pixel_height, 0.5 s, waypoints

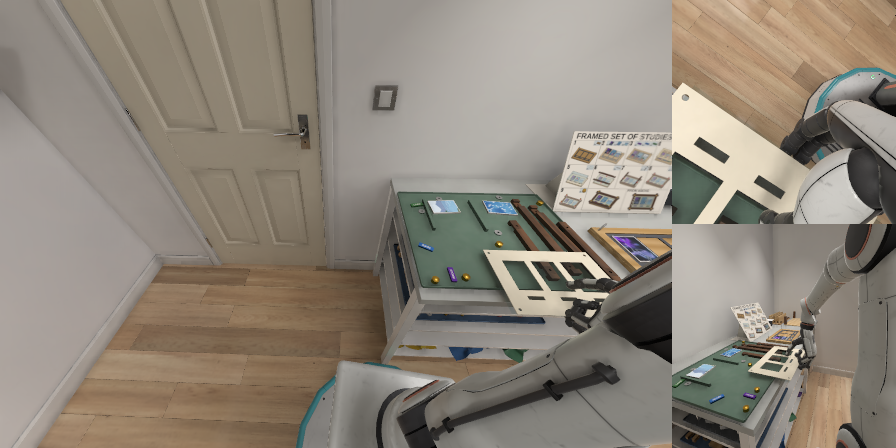R 633 563 278, 3 72 69, -3 69 -72, 57, tips 21 32 176, 34 113 178, 10 107 177, -14 58 89, -31 56 80. Base. Camera 609, 0 71 71, 100 0 0

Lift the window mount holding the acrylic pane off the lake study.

R572297046491500501507t500494501i500497501m499503501r500500505l501500504 B500500500
